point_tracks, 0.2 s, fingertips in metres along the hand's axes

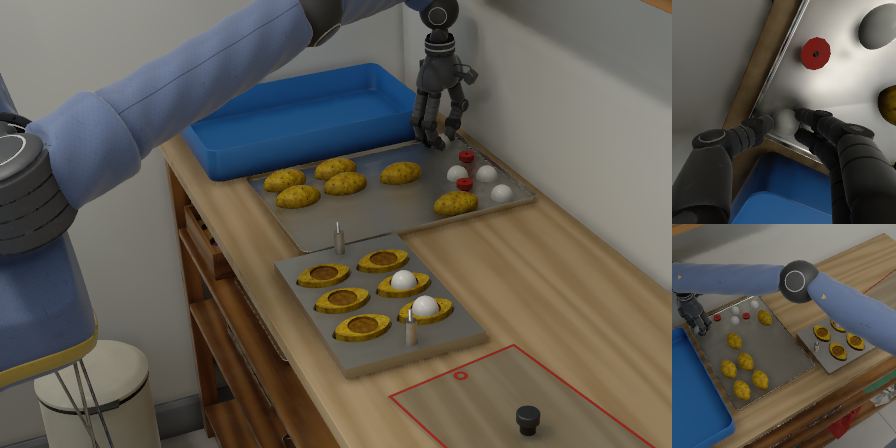R 217 -182 2288, 7 88 48, -70 38 -61, 27, tips 0 -25 177, 15 23 178, -15 25 179. Base. Camera 958, -6 -88 -47
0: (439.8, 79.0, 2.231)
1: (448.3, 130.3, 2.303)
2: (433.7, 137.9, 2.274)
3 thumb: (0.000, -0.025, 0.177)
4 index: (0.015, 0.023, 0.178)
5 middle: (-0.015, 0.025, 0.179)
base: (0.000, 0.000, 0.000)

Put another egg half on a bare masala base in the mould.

0: (439.8, 73.9, 2.226)
1: (446.0, 126.7, 2.293)
2: (436.2, 131.8, 2.274)
3 thumb: (0.000, -0.021, 0.176)
4 index: (0.015, 0.021, 0.177)
5 middle: (-0.015, 0.021, 0.178)
